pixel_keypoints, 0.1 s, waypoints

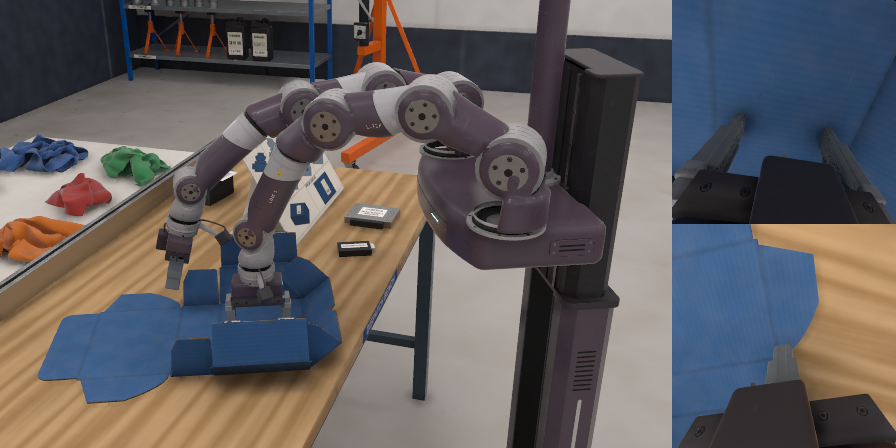R -345 124 1599, -23 90 37, -11 -40 91, 0. L -151 215 1496, 1 91 41, 100 -4 8, 93. Base. Camera 821, -1 -91 -41

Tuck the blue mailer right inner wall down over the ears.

R346510500337589500338583500 L421584502454662501394667502 B501501500
